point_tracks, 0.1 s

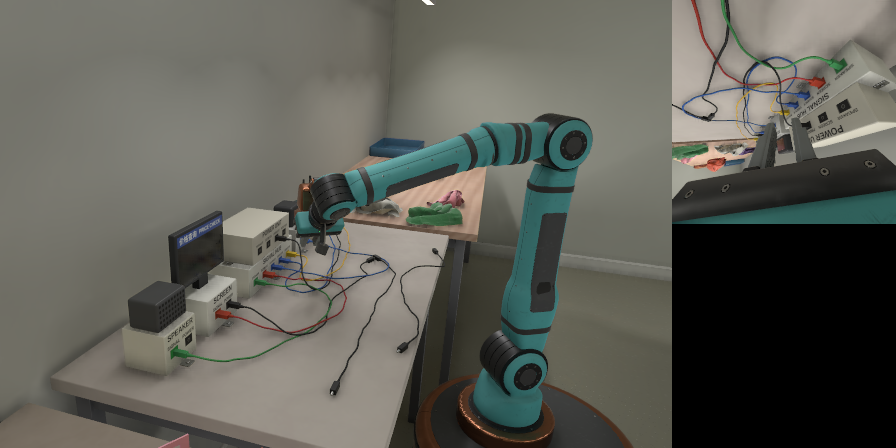R -68 44 1298, -28 46 84, -94 7 -34, 22. Camera 602, 4 -95 -31
0: (320.3, 218.0, 1.197)
1: (316.3, 239.5, 1.306)
2: (300.5, 240.8, 1.291)

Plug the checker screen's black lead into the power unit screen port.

0: (326.5, 213.8, 1.237)
1: (329.0, 234.9, 1.346)
2: (313.2, 235.1, 1.340)
